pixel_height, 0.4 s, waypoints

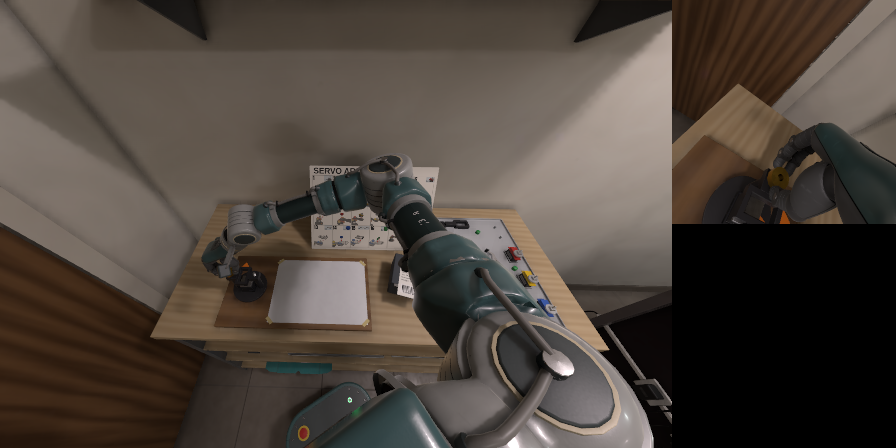R -307 578 308, 0 100 0, -100 0 6, 18, tips 14 30 124, 24 64 125, 6 63 125, -10 41 57, -21 40 52. Base. Head -29 50. Camera 703, 0 77 64, 100 0 0

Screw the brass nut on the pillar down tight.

R227270125500580500485t503513496i499492498m500493498r499502498l500502499 B500500500 E500500
